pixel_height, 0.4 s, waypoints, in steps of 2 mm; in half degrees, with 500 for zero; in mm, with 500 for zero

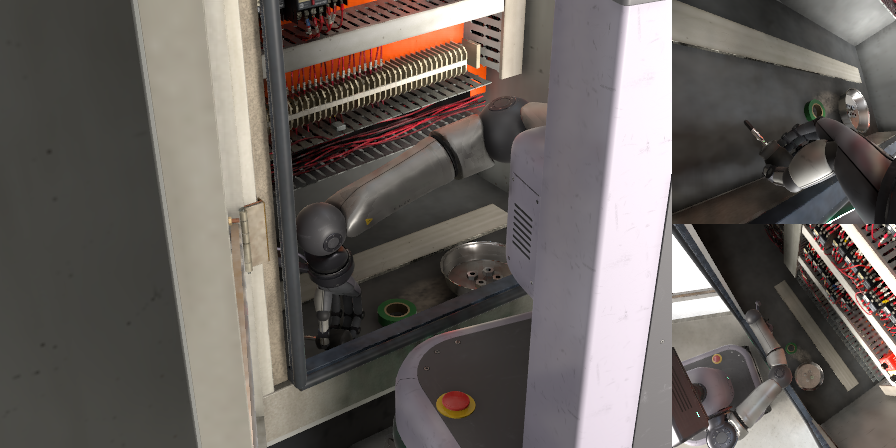R -42 879 1168, -11 93 -34, 38 35 86, 27, tips 14 21 104, 17 59 105, 4 61 105, -11 60 102. Camera 1066, -2 51 86, 100 4 0

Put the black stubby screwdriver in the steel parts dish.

R331330098500500500485t501524491i500486496m500493498r501495499
